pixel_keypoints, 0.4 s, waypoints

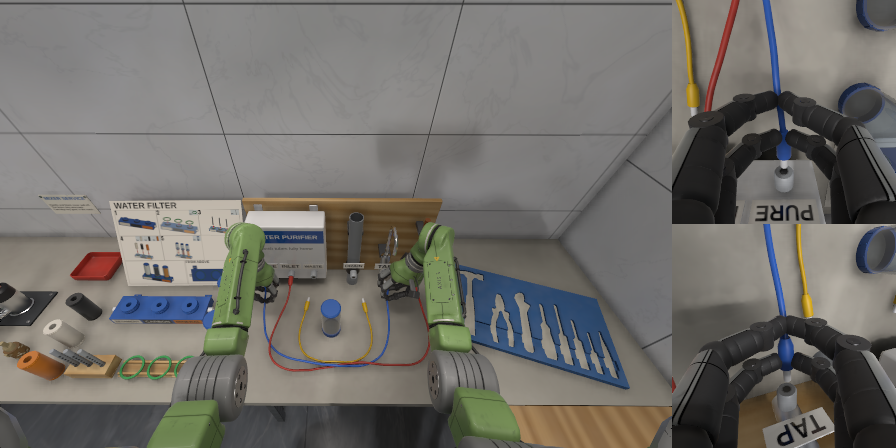R 160 209 832, -34 67 66, -94 -25 -24, 0, tips 19 -2 144, 18 6 145, -18 13 145, -18 -9 144. L -219 214 827, -1 71 71, -100 -3 2, 0, tips 19 2 146, 18 -12 146, -18 -9 144, -18 9 144. Base. Camera 827, 0 -71 -71

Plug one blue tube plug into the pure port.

R571568497t499542462i500447440m500446446r500552445 L420569497t500457459i500557440m500551447r500450448 B500500500
